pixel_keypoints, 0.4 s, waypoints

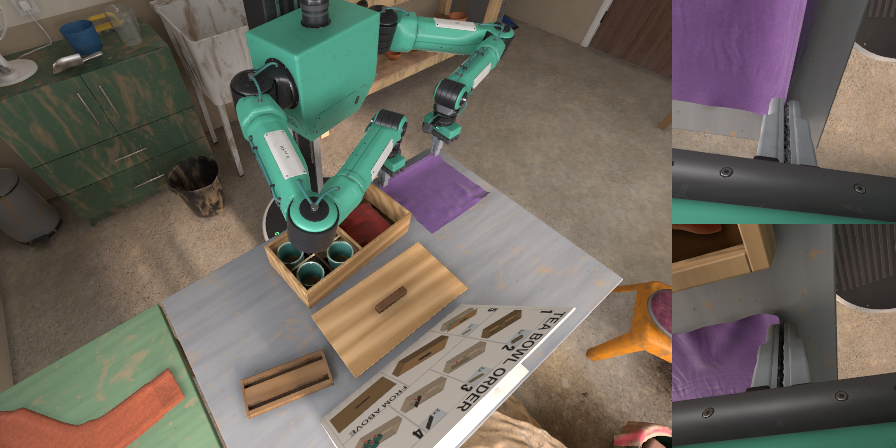R 146 -131 1055, 3 60 80, -61 -62 49, 2. L 328 -241 1131, 3 60 80, -59 -63 50, 2. Base. Camera 800, -3 -60 -80

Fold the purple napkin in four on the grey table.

R566390430562439438560436434 L625341435613388439616392443 B500499500
